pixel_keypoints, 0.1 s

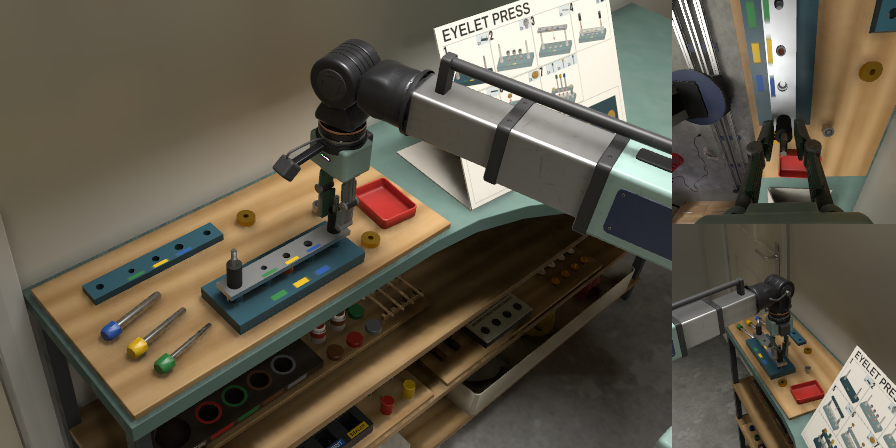R -1 -17 1149, -6 75 66, -67 -52 53, 26. Camera 842, 7 -75 -66

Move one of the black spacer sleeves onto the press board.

R504380500506489503491472497
